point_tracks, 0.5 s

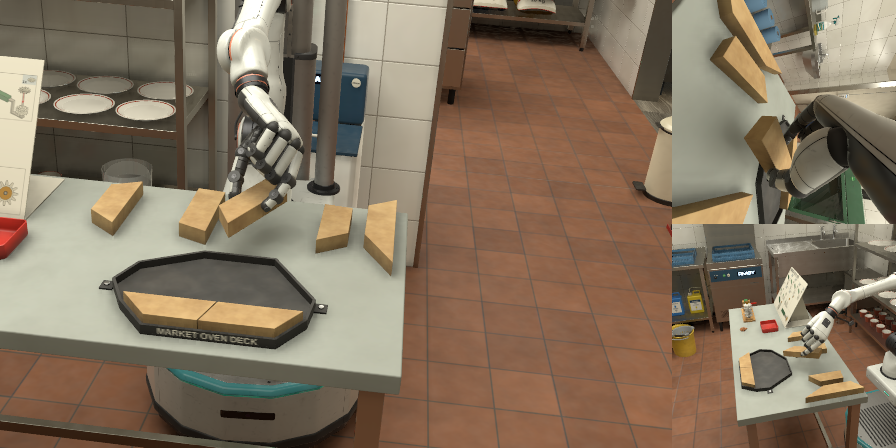R -150 -51 1463, -38 91 -17, 85 27 -45, 31, tips 22 31 177, 22 102 178, 9 64 89, -14 61 80, -31 59 72. Base. Camera 730, 7 -89 -46
0: (277.6, 134.9, 1.483)
1: (240.3, 191.0, 1.474)
2: (263.0, 198.2, 1.452)
3: (0.022, 0.031, 0.177)
4: (0.022, 0.102, 0.178)
5: (0.009, 0.064, 0.089)
6: (-0.014, 0.061, 0.080)
7: (-0.031, 0.059, 0.072)
base: (0.000, 0.000, 0.000)

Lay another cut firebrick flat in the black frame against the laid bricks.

0: (291.5, 145.0, 1.438)
1: (250.5, 200.2, 1.436)
2: (263.4, 206.4, 1.413)
3: (0.021, 0.052, 0.172)
4: (0.023, 0.081, 0.173)
6: (-0.014, 0.061, 0.079)
